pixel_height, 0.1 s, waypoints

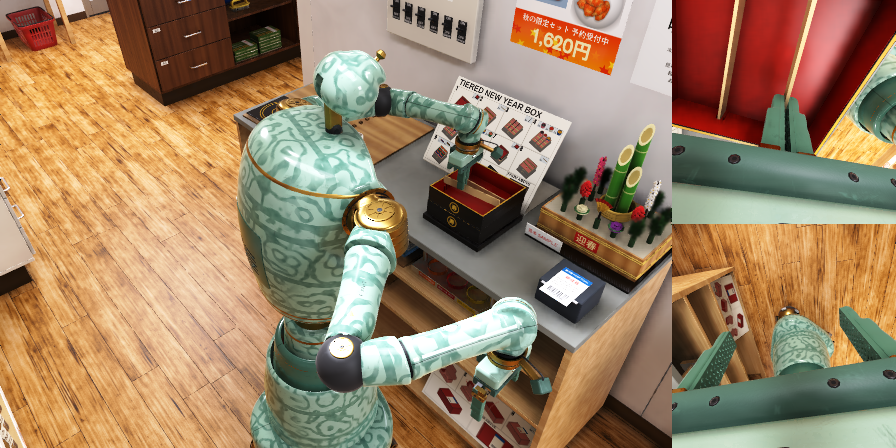R 270 954 612, 1 100 1, -72 1 -69, 110. L 329 978 1318, -1 100 0, -68 -1 -73, 2. Base. Camera 1112, -2 65 76, 100 4 0

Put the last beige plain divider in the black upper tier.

R495392159 L462185127501513499498 B500500500
